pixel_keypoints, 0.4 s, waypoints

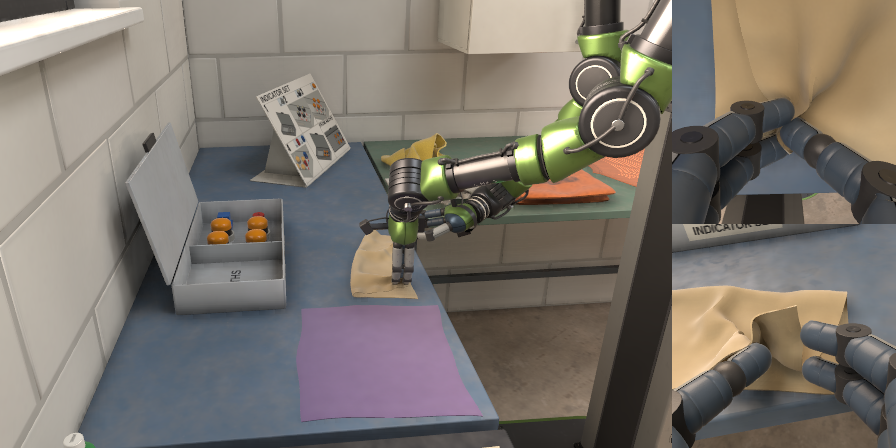R 175 18 1326, -95 28 14, 2 -40 91, 17, tips 0 -16 144, 12 18 146, -12 18 146. L 132 107 1154, 1 91 41, 2 -41 91, 0, tips 0 7 146, 12 -3 147, -12 -3 147. Base. Camera 594, -1 -91 -41

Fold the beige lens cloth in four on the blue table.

R617488501569516498567504503t500496502i500501501m500501501 L566496500563572502564581498t500473483i500522487m500522487 B500500500
